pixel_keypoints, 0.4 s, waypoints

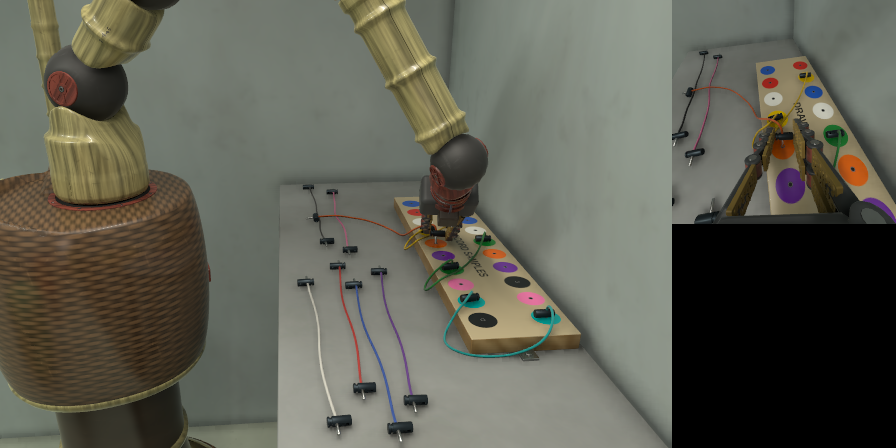R 196 5 1095, 6 34 94, 100 3 -8, 29. Base. Camera 475, 0 -93 -37

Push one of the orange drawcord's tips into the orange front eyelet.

R608447509590505495613506496 B500501500
